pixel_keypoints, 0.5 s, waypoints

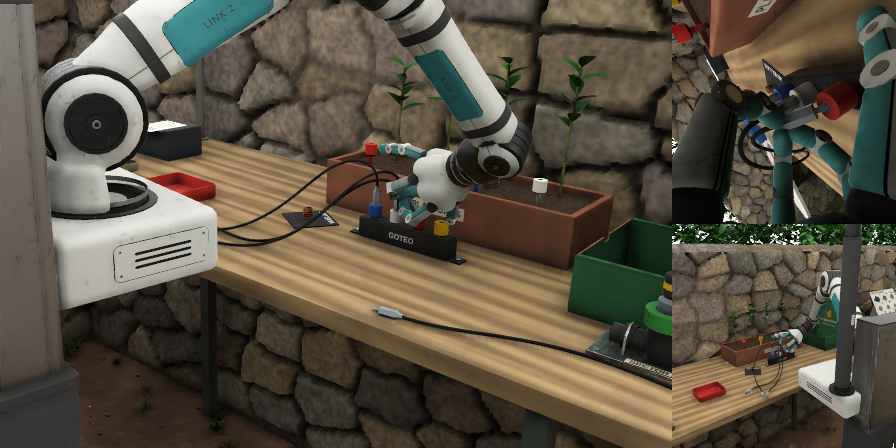R 118 -44 1333, -52 27 81, -64 50 -58, 5, tips 0 -11 132, 89 -29 145, 6 11 132, -6 7 131, -89 -29 145. Base. Camera 476, 4 -94 -33

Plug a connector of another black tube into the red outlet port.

R620422492580455492574463494t500507495i500500500m497493495r504495496l500500500 B500500500
